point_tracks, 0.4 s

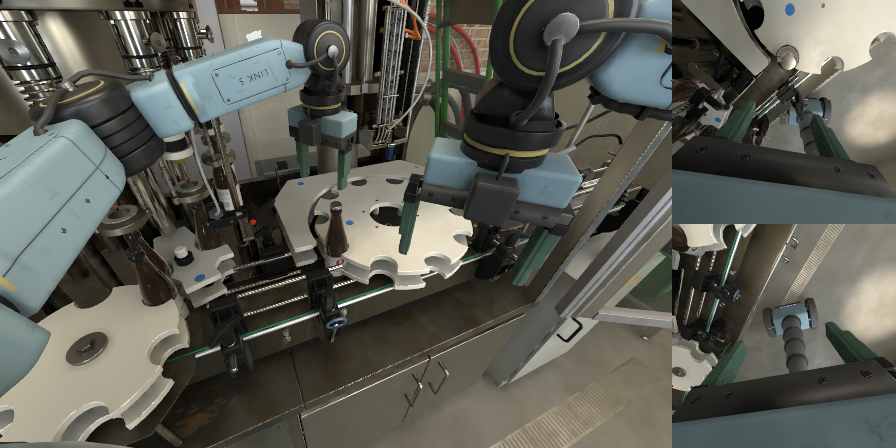R 139 36 305, 0 79 61, 92 24 -31, 110. L -25 -92 523, -1 78 62, 84 34 -42, 77. Camera 1496, 0 -79 -61
0: (497.9, 153.9, 0.231)
1: (400.9, 240.0, 0.325)
2: (524.1, 271.9, 0.285)
10: (320.7, 110.5, 0.449)
11: (343.4, 182.3, 0.503)
12: (302.0, 168.7, 0.544)

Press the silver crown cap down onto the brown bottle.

0: (497.8, 154.2, 0.232)
1: (401.0, 240.1, 0.325)
2: (523.9, 271.9, 0.286)
10: (318.0, 108.9, 0.438)
11: (341.4, 182.5, 0.492)
12: (299.3, 168.7, 0.533)
